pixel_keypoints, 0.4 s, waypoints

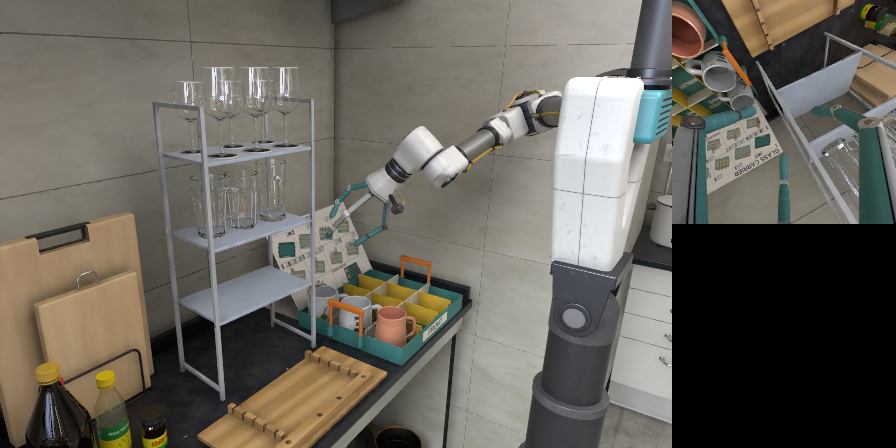R 10 16 1239, -61 64 47, -79 -56 -26, 96, tips 0 -54 200, 47 27 200, -47 27 200. Base. Camera 746, 1 -95 -31

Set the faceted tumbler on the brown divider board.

R526415375505488387475420409t500500500i500500500m499500500 B500500500
